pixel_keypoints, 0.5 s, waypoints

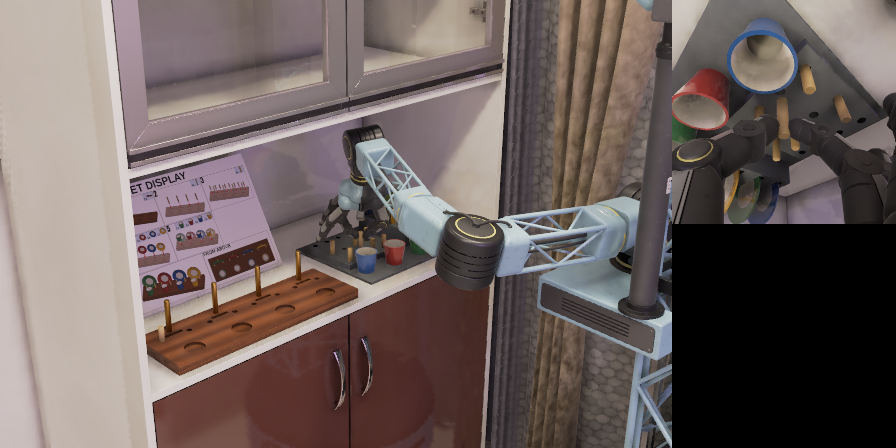R 62 20 2295, -1 73 68, -99 -9 8, 5, tips 0 -16 175, 30 97 175, 0 13 177, -30 97 175. Camera 970, -1 -93 -37

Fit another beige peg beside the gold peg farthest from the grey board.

R512458463508507469501506467t500521490i500498501m500471484r500497501
